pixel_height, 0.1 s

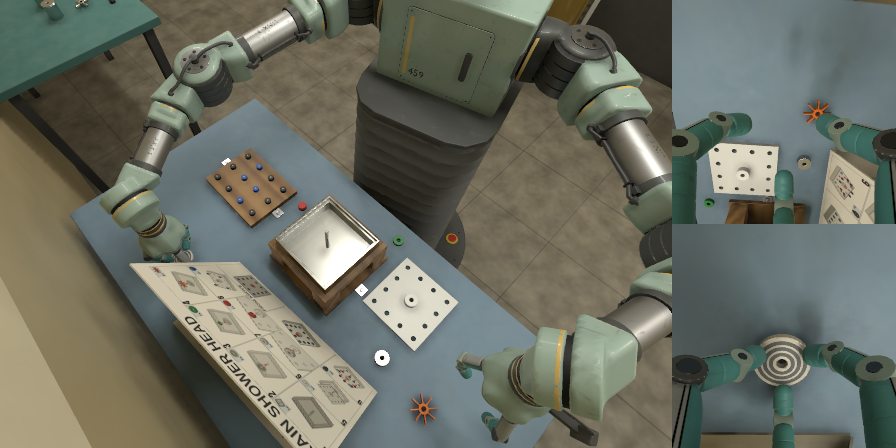R -372 798 350, 0 100 0, 95 0 31, 36, tips 0 -26 145, 23 13 145, -23 12 145. L 236 647 50, 0 100 0, -20 0 -98, 62, tips 0 39 146, 34 -20 147, -34 -19 147. Base. Camera 818, -1 88 48, 100 1 0

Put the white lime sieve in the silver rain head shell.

R184247046500498500485t500520490i473485484m526485484 L488389172500500500499t500500500i500500500m500499500 B500500500
